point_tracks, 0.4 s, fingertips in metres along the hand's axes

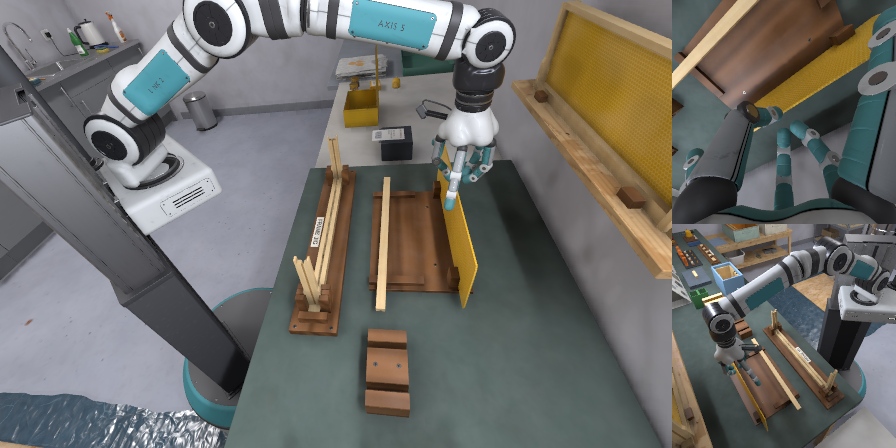R 259 -104 632, 13 71 70, 98 0 -18, 17, tips 0 -16 147, 112 -37 129, 10 13 147, -10 13 147, -112 -36 129. Base. Camera 1445, -13 -71 -69
0: (468.2, 120.0, 0.548)
1: (448.7, 174.1, 0.635)
2: (467.2, 173.5, 0.628)
3 thumb: (0.000, -0.016, 0.147)
4 index: (0.112, -0.037, 0.129)
5 middle: (0.010, 0.013, 0.147)
6 ring: (-0.010, 0.013, 0.147)
7 little: (-0.112, -0.036, 0.129)
base: (0.000, 0.000, 0.000)

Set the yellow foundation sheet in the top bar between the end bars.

0: (467.1, 123.7, 0.554)
1: (447.9, 176.8, 0.640)
2: (466.3, 176.2, 0.634)
3 thumb: (0.000, -0.017, 0.147)
4 index: (0.113, -0.037, 0.129)
6 ring: (-0.010, 0.014, 0.147)
